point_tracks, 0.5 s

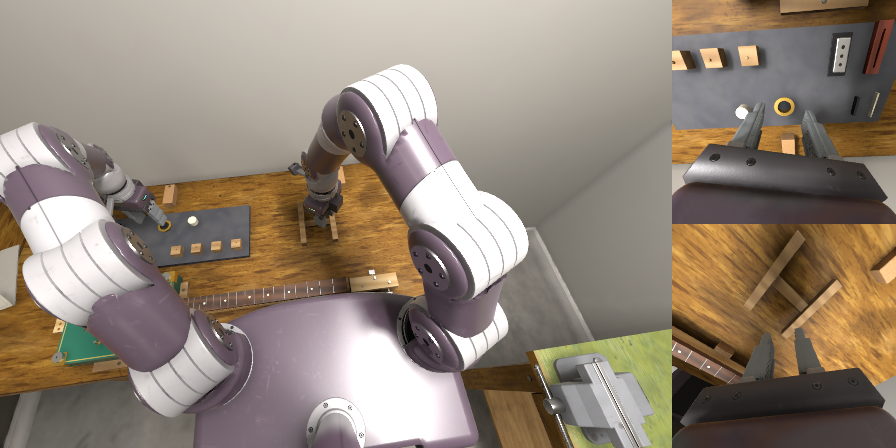R -30 -19 780, 0 48 88, 49 -77 41, 31. L -503 -15 794, 0 49 87, -99 -9 6, 52. Base. Camera 786, 0 -48 -88
0: (321.8, 190.0, 0.675)
1: (318.8, 223.2, 0.770)
2: (328.5, 208.8, 0.791)
10: (121.2, 191.7, 0.689)
11: (136.9, 216.2, 0.796)
12: (162.4, 218.7, 0.792)
base: (0.000, 0.000, 0.000)

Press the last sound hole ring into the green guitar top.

0: (321.6, 189.9, 0.675)
1: (318.6, 223.2, 0.770)
2: (328.3, 208.7, 0.791)
10: (130.0, 194.2, 0.720)
11: (144.2, 217.0, 0.827)
12: (168.7, 219.8, 0.822)
